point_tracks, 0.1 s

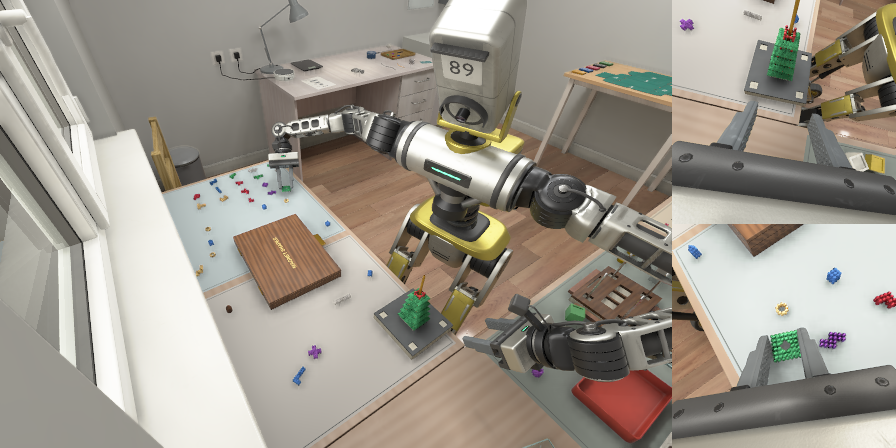R -189 -145 1266, 9 99 -6, -99 8 -10, 31. L 289 217 666, -40 15 90, 82 -38 43, 60. Base. Camera 759, 0 -75 -66
0: (282.5, 153.4, 1.273)
1: (291.8, 184.1, 1.269)
2: (278.1, 185.0, 1.264)
10: (537.5, 342.0, 0.557)
11: (492.9, 321.8, 0.683)
12: (467.3, 342.5, 0.649)
base: (0.000, 0.000, 0.000)

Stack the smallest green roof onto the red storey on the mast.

0: (280.9, 148.4, 1.247)
1: (291.8, 179.1, 1.245)
2: (279.7, 180.7, 1.237)
10: (537.6, 342.2, 0.557)
11: (493.0, 321.9, 0.683)
12: (467.4, 342.6, 0.649)
